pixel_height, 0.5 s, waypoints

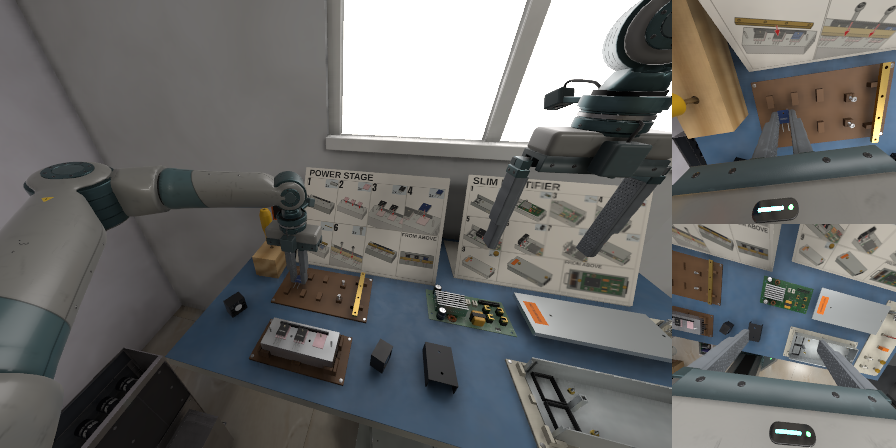R 320 211 285, 0 100 0, 99 0 -15, 128. L -103 453 451, 0 100 -1, 97 0 -24, 19. Base. Camera 483, 0 53 85, 100 0 0

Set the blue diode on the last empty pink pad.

R538242273500500500500 L303284084500500500492 B500500500
